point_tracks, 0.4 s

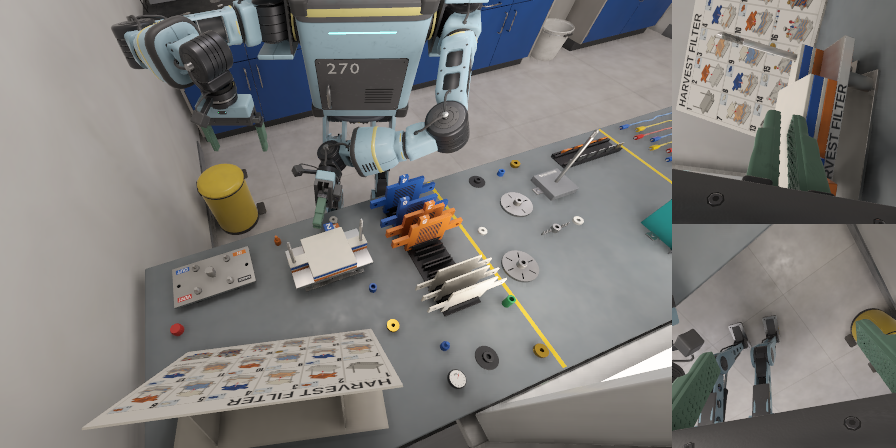R -232 -191 738, 4 57 82, -100 -2 6, 110. L -47 -4 773, -18 89 -43, -2 43 90, 8. Base. Camera 726, -4 -57 -82
0: (222.0, 99.1, 0.640)
1: (265.4, 144.2, 0.735)
2: (212.8, 144.1, 0.742)
10: (325.6, 182.0, 0.824)
11: (316.8, 223.6, 0.786)
12: (316.3, 218.8, 0.761)
base: (0.000, 0.000, 0.000)

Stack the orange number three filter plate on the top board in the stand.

0: (222.3, 99.3, 0.640)
1: (265.6, 144.3, 0.735)
2: (213.0, 144.1, 0.742)
10: (339.6, 160.0, 0.770)
11: (330.0, 206.5, 0.759)
12: (331.1, 203.5, 0.731)
